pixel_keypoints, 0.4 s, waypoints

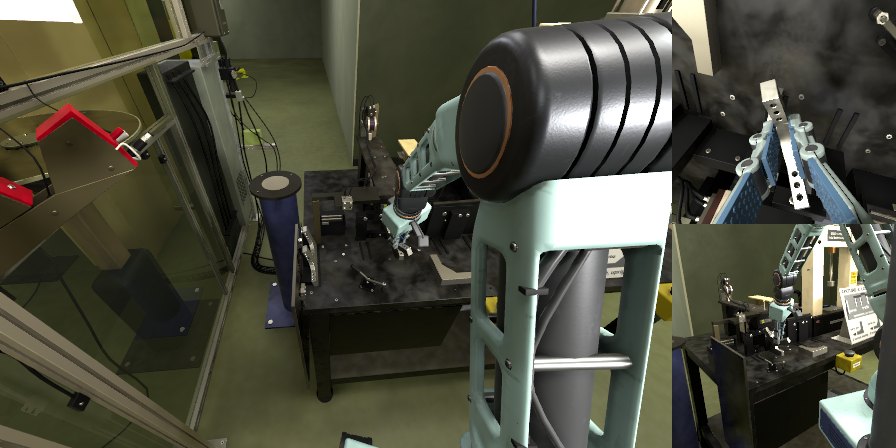R 178 47 749, 9 46 88, -85 51 -18, 13. Base. Camera 610, 0 -76 -65

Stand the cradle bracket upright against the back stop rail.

R546511513541526520535528526 B500500500
